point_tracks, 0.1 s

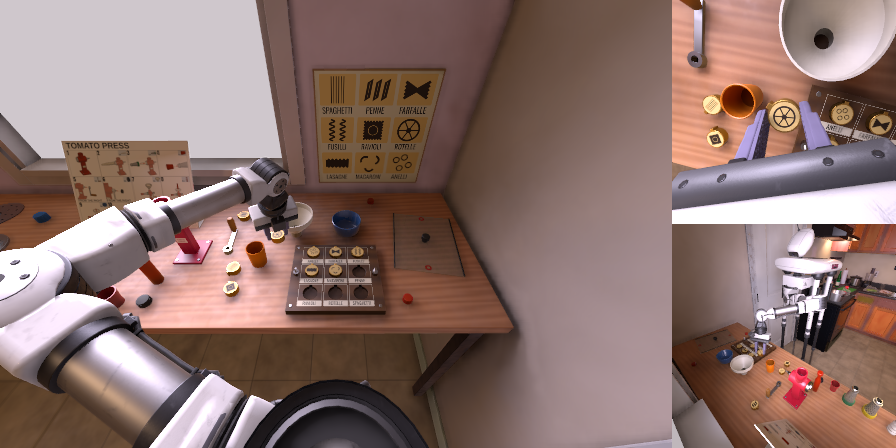R -169 25 690, -13 55 82, 89 -30 34, 37. Base. Head 0 43. Camera 609, 0 -73 -68
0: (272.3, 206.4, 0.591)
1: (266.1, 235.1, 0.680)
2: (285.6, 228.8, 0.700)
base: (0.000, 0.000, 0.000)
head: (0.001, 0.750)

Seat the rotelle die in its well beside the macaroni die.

0: (282.5, 217.0, 0.573)
1: (279.5, 242.1, 0.670)
2: (296.6, 239.6, 0.677)
head: (-0.001, 0.749)
